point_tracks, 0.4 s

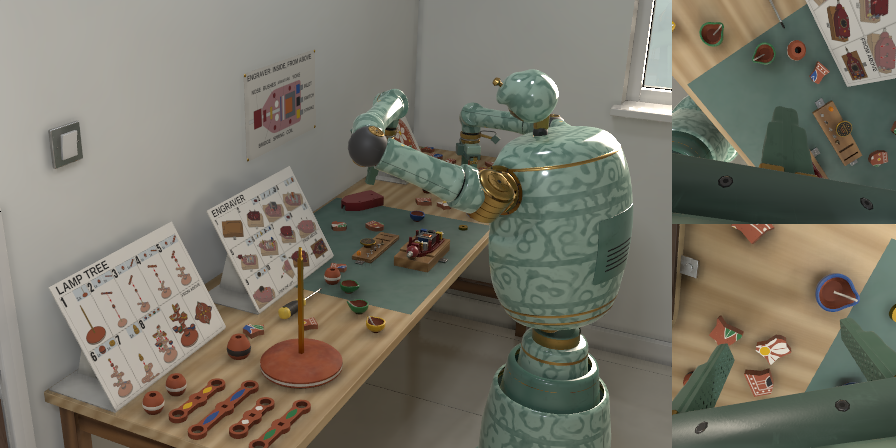R 447 -163 2952, 0 93 38, 10 37 -92, 100. L 92 -119 2330, -23 90 37, -30 -43 85, 0. Base. Camera 1079, 1 -93 -38
0: (469.3, 140.6, 2.907)
1: (463.0, 169.1, 3.008)
2: (471.5, 180.6, 2.897)
10: (380.9, 136.5, 2.286)
11: (368.3, 177.1, 2.339)
12: (370.8, 180.0, 2.322)
base: (0.000, 0.000, 0.000)

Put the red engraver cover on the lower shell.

10: (365.0, 125.9, 2.211)
11: (349.1, 167.7, 2.261)
12: (354.4, 170.8, 2.248)
